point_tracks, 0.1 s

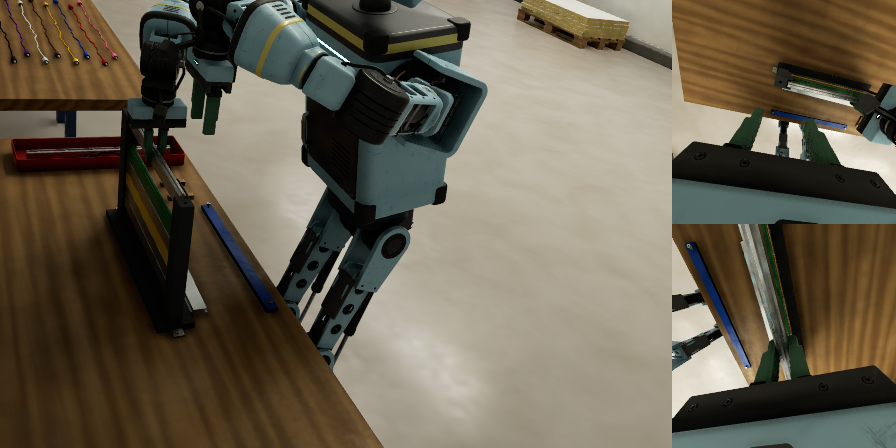R -386 -146 1448, -19 85 50, -87 9 -49, 14. L -239 -187 1225, -21 85 49, -46 -53 72, 58. Base. Camera 946, 20 -85 -49
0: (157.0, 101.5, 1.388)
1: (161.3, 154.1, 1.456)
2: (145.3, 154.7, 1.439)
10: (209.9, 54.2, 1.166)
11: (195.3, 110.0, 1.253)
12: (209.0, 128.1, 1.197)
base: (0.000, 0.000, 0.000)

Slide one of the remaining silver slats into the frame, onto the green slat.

0: (156.1, 113.4, 1.401)
1: (157.2, 165.1, 1.465)
2: (147.9, 165.5, 1.455)
10: (209.7, 54.3, 1.166)
11: (195.1, 110.2, 1.253)
12: (208.8, 128.2, 1.197)
